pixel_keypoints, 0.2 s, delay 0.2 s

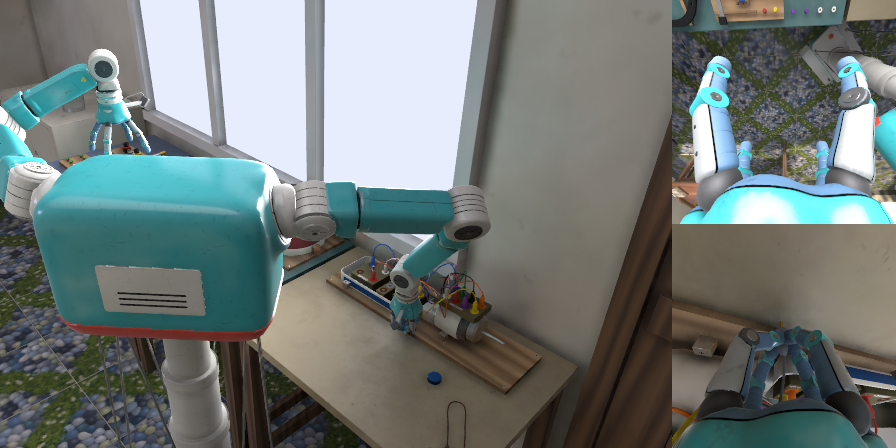R 190 281 1532, 6 75 66, -35 -60 72, 3, tips 0 -6 120, 5 0 121, 0 10 123, -14 0 122. L -566 -199 1465, -2 86 51, 100 4 -4, 126, tips 0 73 123, 73 0 123, 0 -73 123, -73 0 123. Base. Camera 1046, 2 -86 -50

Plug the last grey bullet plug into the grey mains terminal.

R551571508559616511558610507t500518486i471500475m500465471r534500473 L276319500311387500257384500
